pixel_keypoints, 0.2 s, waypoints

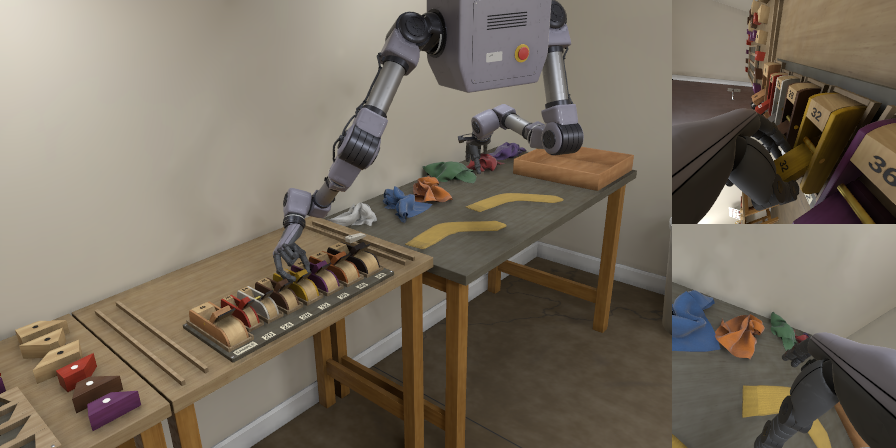R 505 -217 2186, 15 86 49, -6 -48 87, 96, tips 15 -12 123, 26 105 124, 5 106 125, -16 106 122, -40 102 103. L -104 141 1676, 50 84 -19, 77 -34 54, 39, tips 12 -20 123, 23 -74 125, 5 -73 125, -12 -42 58, -28 -40 53. Base. Camera 1698, -6 -92 -39

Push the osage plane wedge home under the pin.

R635364500t500500500 L441520500469569499455579501t502500501i500501500m500499500r500501505l500501504 B500500500
